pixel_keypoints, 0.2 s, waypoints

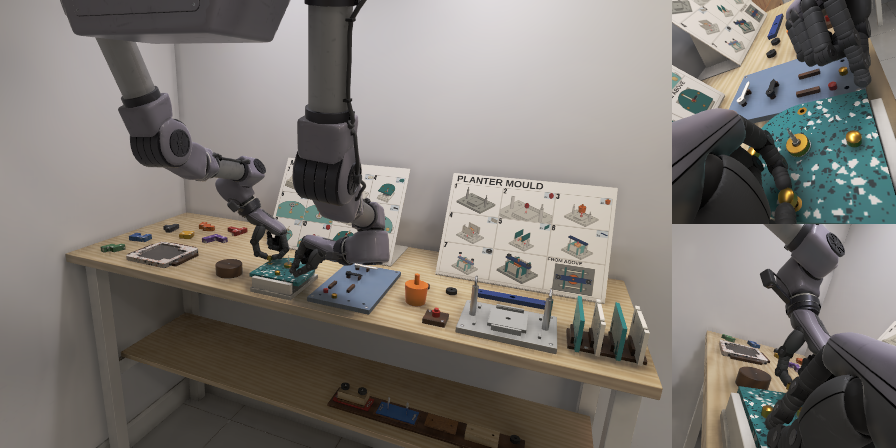R -98 111 1157, -60 69 40, -47 -71 53, 0, tips 13 39 124, 20 48 125, 5 43 73, -11 40 65, -27 38 58. L -175 96 1273, -5 99 14, -100 -4 -8, 3, tips 15 -33 109, 22 -57 109, 5 -44 67, -12 -42 59, -27 -39 54. Base. Camera 511, 2 -96 -28

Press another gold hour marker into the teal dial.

R488521509461572514457562513t501503499i500502500m500500500r500500500l500500500 L436486500431552500436552500t501498499i500503498m500500500r500500500l500500500 B500500500
